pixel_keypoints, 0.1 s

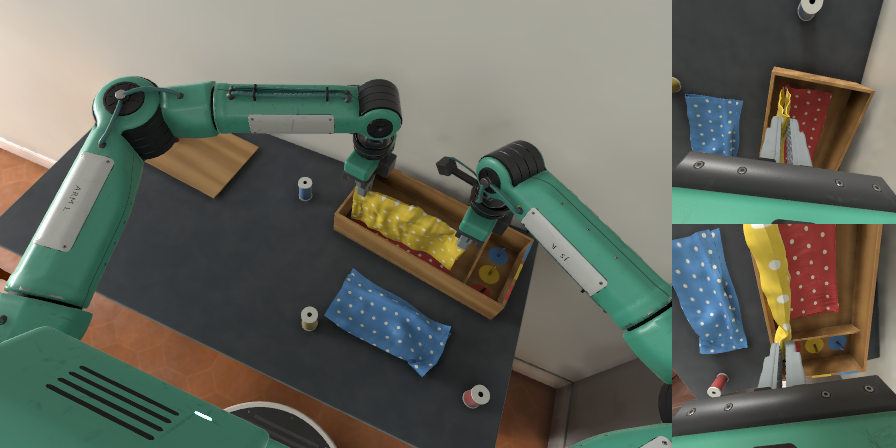R 243 30 798, -5 52 85, 51 -72 47, 6. L 57 -74 847, -4 51 86, 53 -72 45, 8. Base. Camera 1706, 5 -52 -85

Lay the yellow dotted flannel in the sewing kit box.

R643486542620541539624530535 L531402539528451533523463537 B500500500
